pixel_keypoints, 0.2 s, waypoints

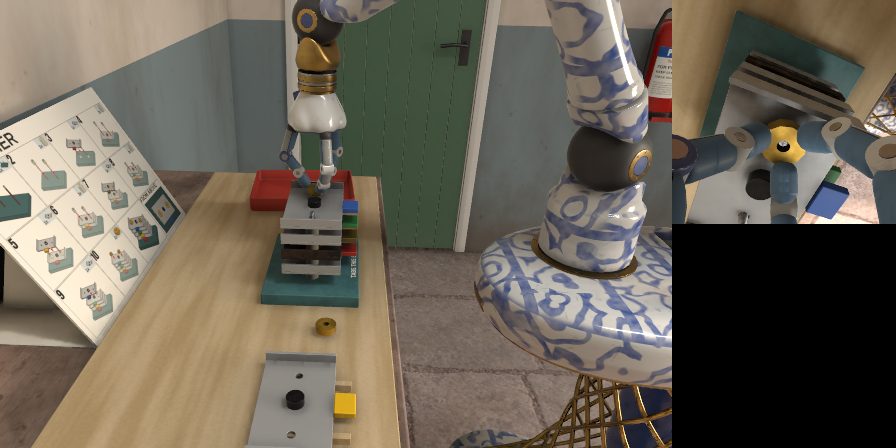R -32 -71 867, -3 89 45, 99 9 -13, 20, tips 0 -18 145, 16 9 146, -16 9 145. Base. Camera 487, 2 -89 -45

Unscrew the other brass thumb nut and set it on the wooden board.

R480328501473435499485436502t500506499i494497498m506497498 B500500500
